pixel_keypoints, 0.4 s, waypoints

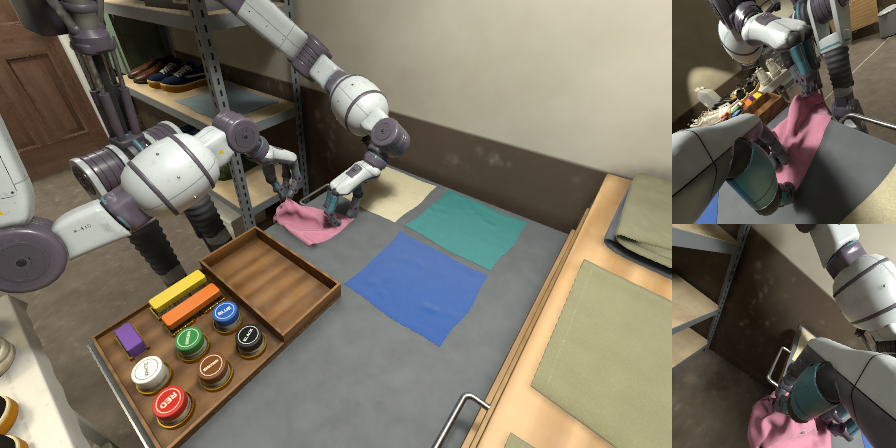R -149 -95 947, 8 80 59, 67 -48 57, 0, tips 21 49 154, 30 65 155, 6 62 155. L 21 -25 942, -6 81 58, 84 -27 47, 29, tips 21 -35 151, 30 -84 154, 6 -85 154. Base. Camera 606, -2 -77 -64

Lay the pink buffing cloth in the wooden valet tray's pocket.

R445392505449452501456446506t502521493i499486494m501492496 L514431503518483504501490499t500508502i500500500m500500500 B500500500
